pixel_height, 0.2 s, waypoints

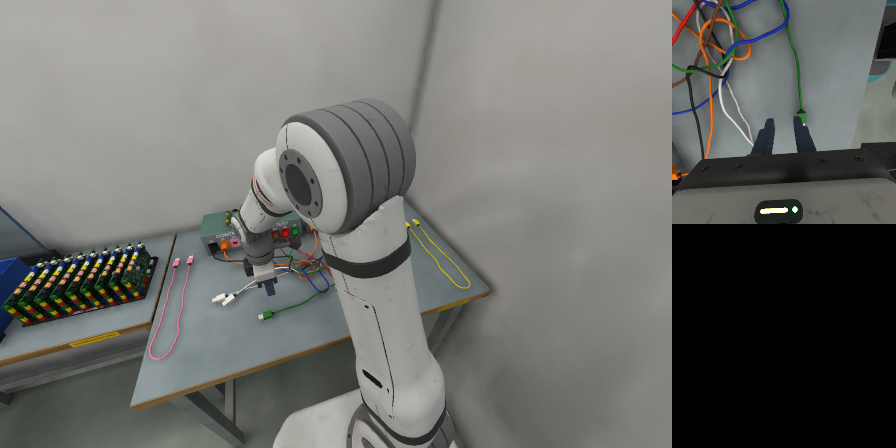R -183 560 409, 0 100 0, 36 0 -93, 27. Base. Camera 644, 0 64 77, 100 0 0

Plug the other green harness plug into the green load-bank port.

R264297084500475500500 B500500500
